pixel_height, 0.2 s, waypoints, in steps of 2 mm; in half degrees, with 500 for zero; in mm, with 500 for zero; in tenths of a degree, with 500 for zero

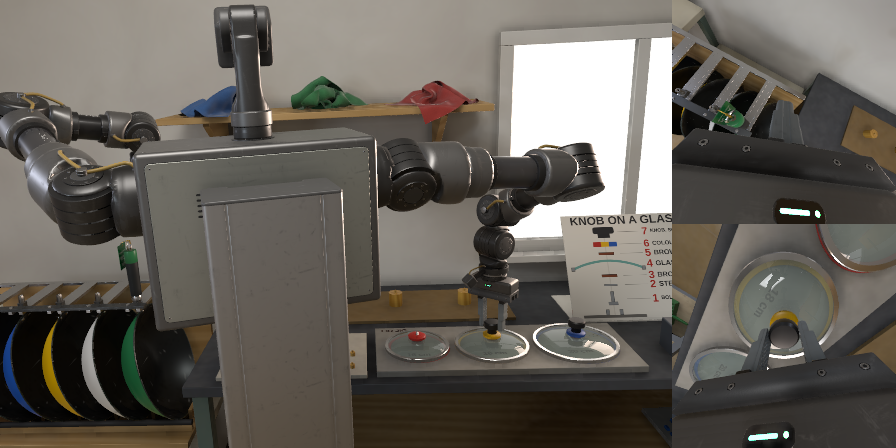R 358 617 1287, 0 100 0, -74 0 67, 39. L -473 329 1420, -18 71 68, 97 0 25, 0. Base. Camera 1497, -1 26 97, 100 5 0

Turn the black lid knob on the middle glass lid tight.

R491322440500494500510 L159212584500500500501 B500500500
